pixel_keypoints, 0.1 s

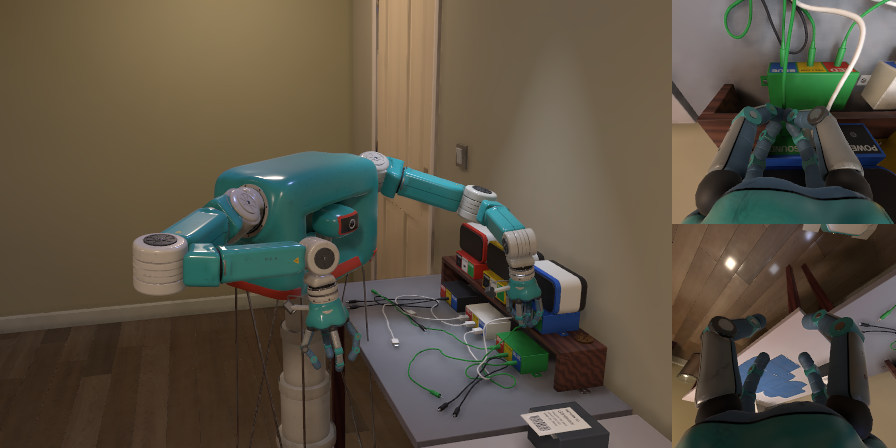R -3 267 1271, 15 97 19, 95 -20 22, 55, tips 0 -34 123, 34 0 123, 0 34 123, -34 0 123. L 478 248 1625, 15 94 30, -84 -4 55, 4, tips 0 6 120, 7 0 121, 0 -12 123, -12 0 123. Base. Camera 816, -1 -96 -27

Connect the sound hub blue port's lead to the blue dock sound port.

R488614500t500499500i500500500m500500500r500500500 L687578501687642500694644502t500479482i469500471m500536468r536500468 B500500500
